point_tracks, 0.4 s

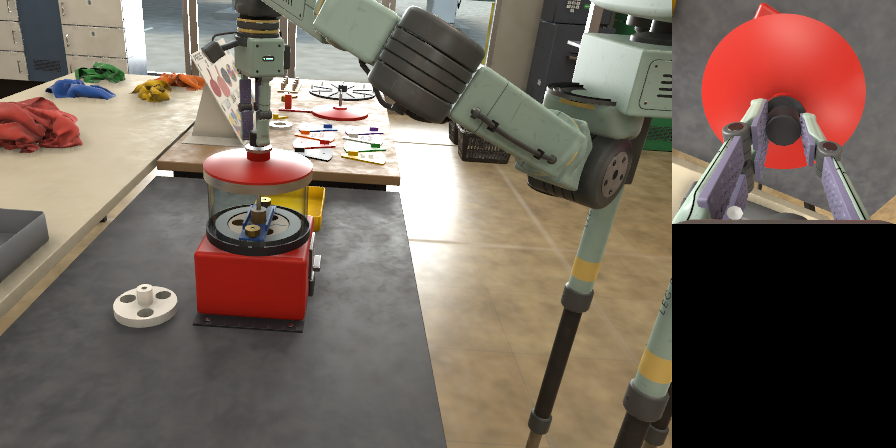R -125 -150 900, -6 91 42, 45 40 -80, 28. Base. Camera 554, 6 -91 -42
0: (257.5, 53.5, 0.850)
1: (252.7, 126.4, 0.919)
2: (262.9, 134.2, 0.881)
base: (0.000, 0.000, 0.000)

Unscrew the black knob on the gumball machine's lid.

0: (257.0, 53.5, 0.850)
1: (245.6, 128.9, 0.903)
2: (268.7, 131.5, 0.897)
